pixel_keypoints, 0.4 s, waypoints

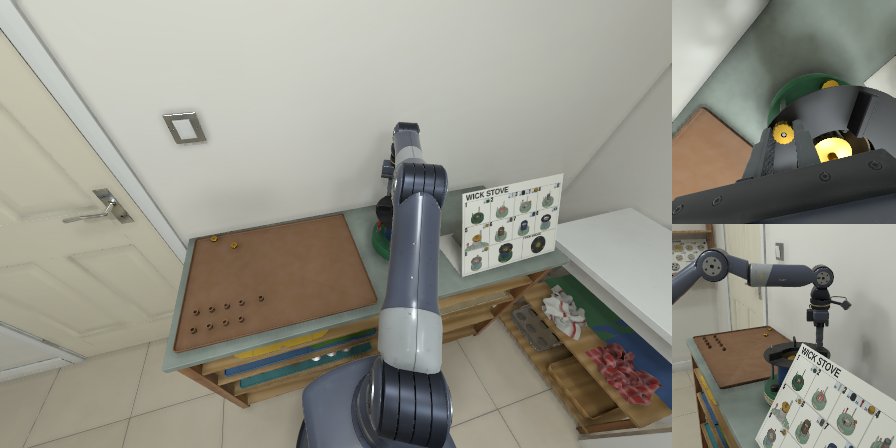R 216 -118 901, 0 71 70, 98 15 -15, 24. Base. Head -16 45. Camera 747, 0 -70 -71

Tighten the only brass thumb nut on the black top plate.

R562410500554450504558454497 B500500500
